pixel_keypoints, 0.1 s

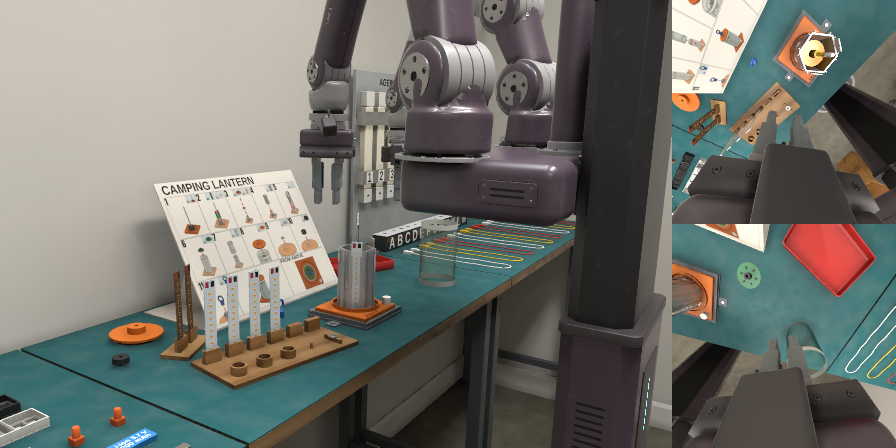R 150 -68 1455, -1 99 17, 9 -16 98, 14. L -16 -50 1137, -1 98 19, 99 4 -15, 22. Base. Camera 407, 2 -98 -18

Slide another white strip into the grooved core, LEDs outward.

R564379500562457500562454500 L470372465479476459458472470 B500500500
